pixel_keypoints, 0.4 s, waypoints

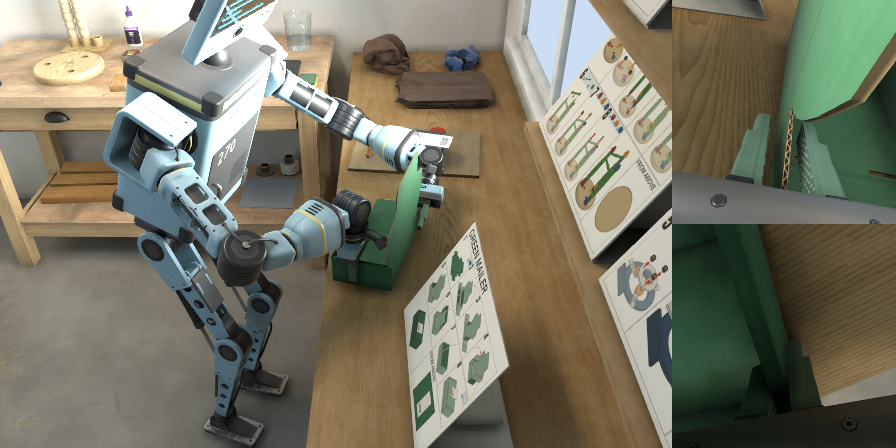R 48 130 1722, 5 81 58, -34 56 -76, 9. L 215 -2 1862, -30 84 -44, -94 -19 29, 24. Base. Camera 1938, -4 -81 -58

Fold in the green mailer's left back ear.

R516522502518574500516581504 L579420514572478519580479525 B500500500
